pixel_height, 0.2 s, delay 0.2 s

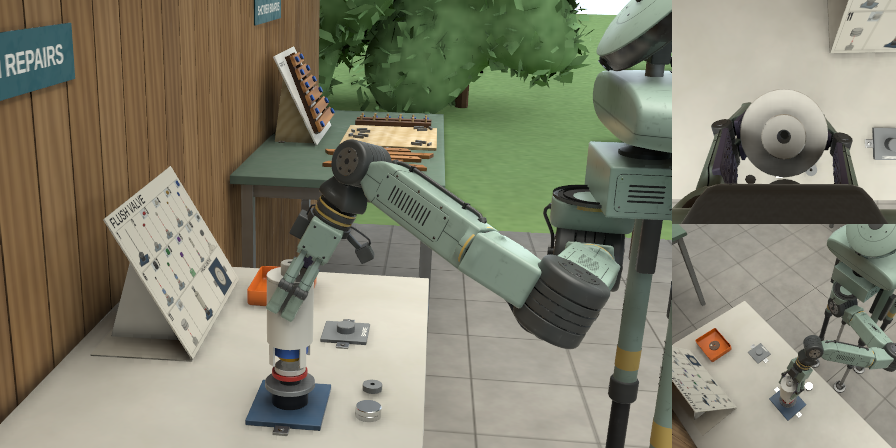R -67 498 1244, -45 89 5, 12 0 99, 73. Base. Camera 691, 1 29 96, 100 -2 0

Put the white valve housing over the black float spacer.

R287302184500500500490 B500500500
